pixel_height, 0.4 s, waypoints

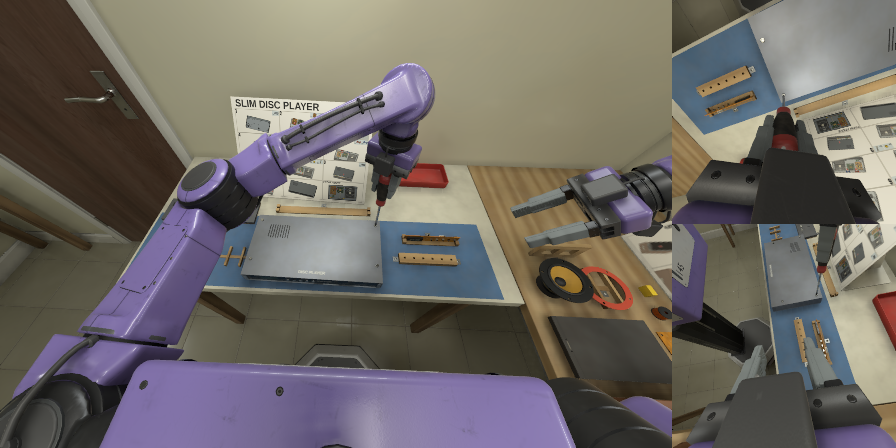R 344 332 227, -70 71 5, 7 0 100, 55. L 113 386 369, 0 100 1, -82 0 57, 30. Base. Head 2 55. Camera 591, 0 82 57, 100 0 0

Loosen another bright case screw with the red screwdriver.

R526224258500500500500 L385188203499369500470 B500500500
